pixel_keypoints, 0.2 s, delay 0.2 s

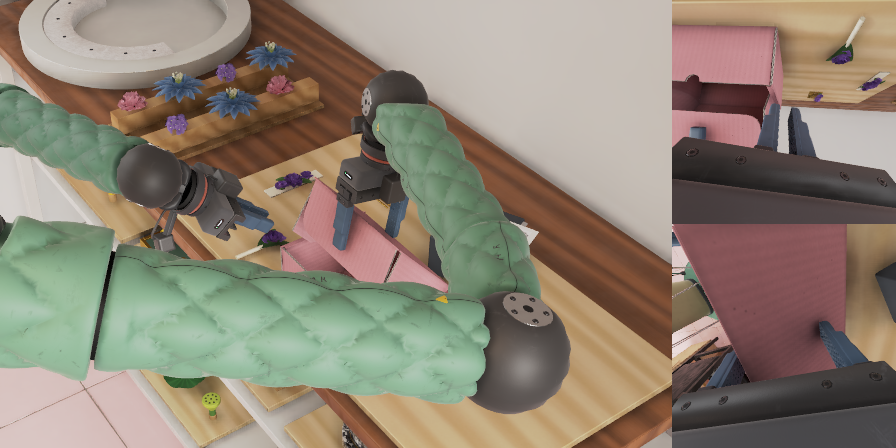R 44 14 1567, -17 84 51, 80 -18 57, 85. L -111 -6 1623, 68 28 67, -39 -64 66, 12. Base. Camera 1945, 0 -79 -61

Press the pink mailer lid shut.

R515447495492565513548521500 L369388517406456516408478515 B500500500
